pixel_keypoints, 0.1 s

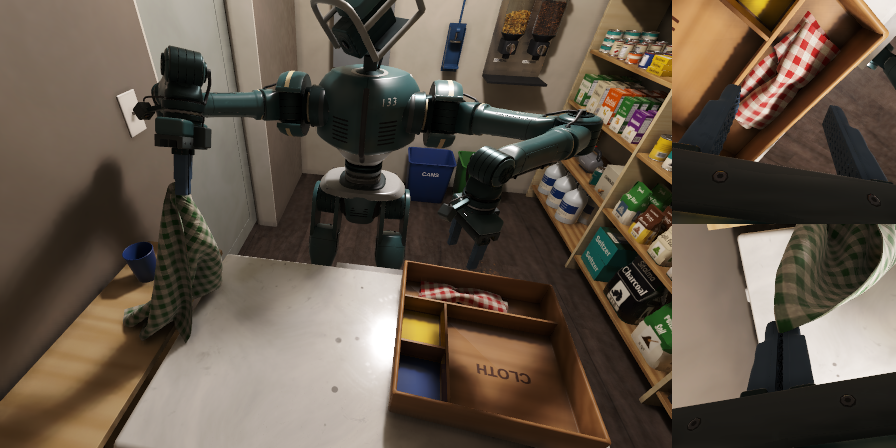R -283 -66 622, -10 97 20, 0 -20 98, 2. L 278 60 738, -2 79 62, -25 -60 76, 69. Base. Camera 1535, 2 -79 -61

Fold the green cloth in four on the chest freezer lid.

R350308447345414438348415432 L640476494614523495636563494
